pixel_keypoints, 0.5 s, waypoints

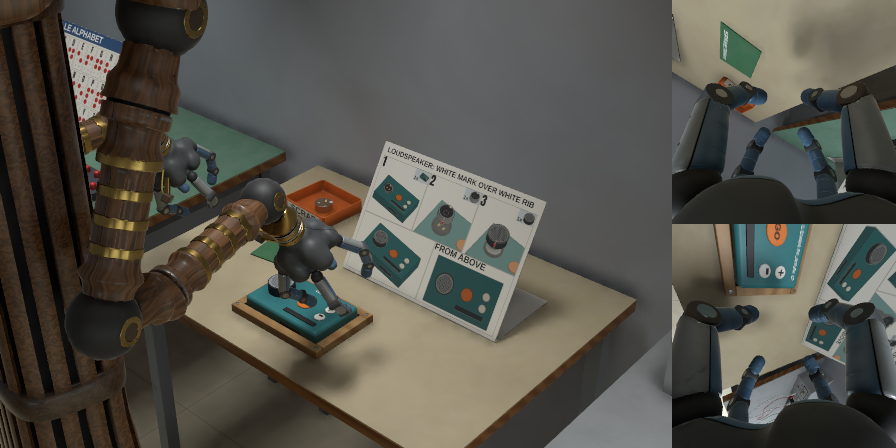R 2 118 1996, 46 56 69, 86 -48 -18, 100, tips 0 -60 179, 59 0 179, 0 60 179, -60 0 179. L -312 -66 2318, 33 52 79, -60 76 -25, 72, tips 0 46 179, 46 0 179, 0 -46 179, -46 0 179. Base. Camera 1286, -2 -86 -51

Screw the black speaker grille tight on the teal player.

done
